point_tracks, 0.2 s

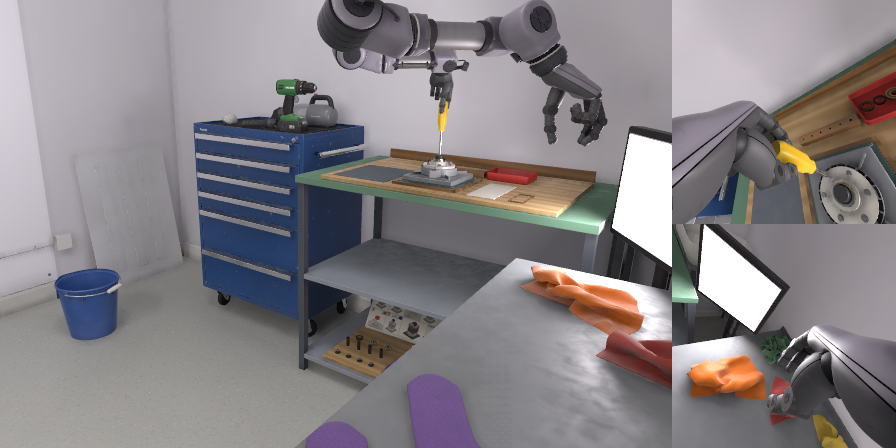R 439 -164 1003, -2 96 29, 100 2 -2, 41, tips 15 19 124, 23 75 126, 5 75 125, -11 40 66, -27 38 59. L 369 -396 1832, -9 95 31, -34 26 -90, 20, tips 15 -28 124, 22 -64 125, 5 -62 125, -12 -43 56, -28 -40 50. Base. Camera 1243, 1 -96 -29
0: (577.1, 70.1, 0.968)
1: (551.3, 135.9, 1.003)
2: (584.1, 136.6, 1.002)
3: (0.015, 0.019, 0.124)
4: (0.023, 0.075, 0.126)
5: (0.005, 0.075, 0.125)
6: (-0.011, 0.040, 0.066)
7: (-0.027, 0.038, 0.059)
10: (447.3, 72.1, 1.795)
11: (441.0, 108.5, 1.814)
12: (442.9, 107.7, 1.850)
13: (0.015, -0.028, 0.124)
14: (0.022, -0.064, 0.125)
15: (0.005, -0.062, 0.125)
16: (-0.012, -0.043, 0.056)
17: (-0.028, -0.040, 0.050)
base: (0.000, 0.000, 0.000)

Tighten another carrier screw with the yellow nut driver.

0: (576.9, 70.1, 0.968)
1: (551.1, 135.9, 1.003)
2: (584.0, 136.6, 1.002)
3: (0.014, 0.018, 0.125)
5: (0.005, 0.076, 0.125)
7: (-0.027, 0.037, 0.059)
10: (445.8, 72.9, 1.791)
11: (439.1, 109.1, 1.824)
12: (443.8, 108.8, 1.839)
13: (0.020, -0.065, 0.108)
14: (0.020, -0.040, 0.116)
15: (0.005, -0.049, 0.120)
